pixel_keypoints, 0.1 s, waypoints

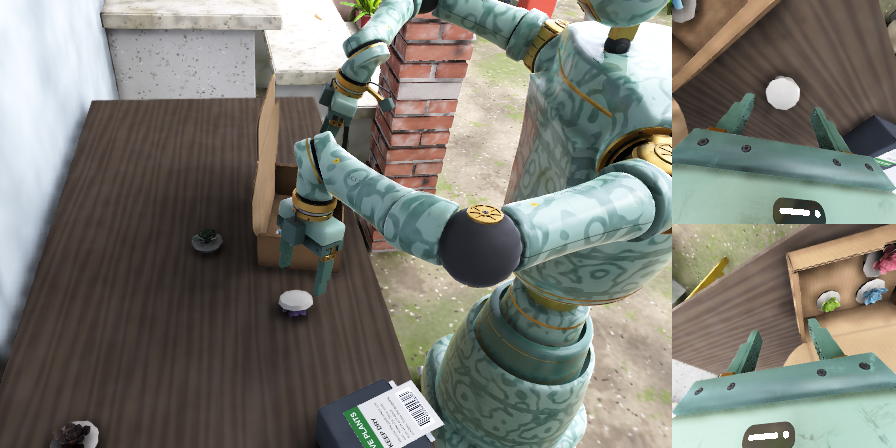R -23 -183 1126, -39 70 60, -3 64 -77, 65. L -57 83 891, -17 85 50, 68 47 -57, 79. Base. Camera 721, 8 -76 -64

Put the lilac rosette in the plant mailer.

R511299500 L475503523484613522448568521 B500500500
